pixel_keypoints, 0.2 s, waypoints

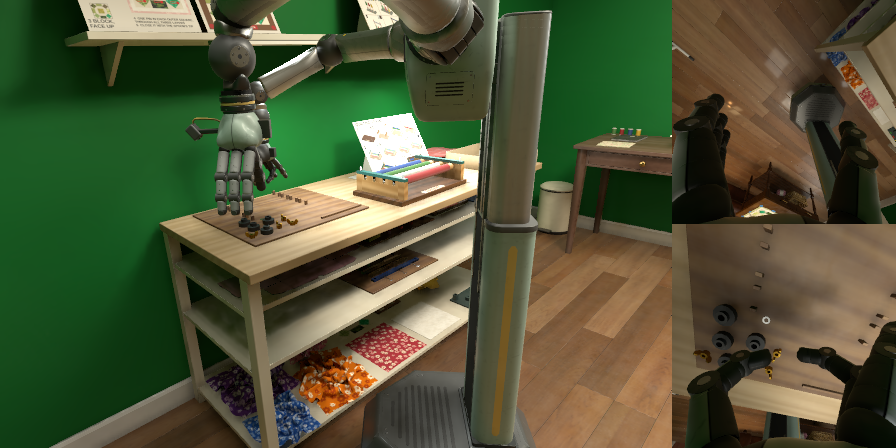R -252 -139 1530, 5 95 32, 44 -31 84, 26, tips 0 -22 129, 23 103 129, 0 21 131, -23 102 129. L -160 -56 794, 5 94 34, 13 -34 93, 126, tips 0 76 145, 23 -74 147, 0 -74 147, -23 -74 147. Base. Camera 503, -5 -94 -34

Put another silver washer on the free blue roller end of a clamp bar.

R423408494422462491431456497t500500500i500500500m500499500r500500500 L405354499 B500500501
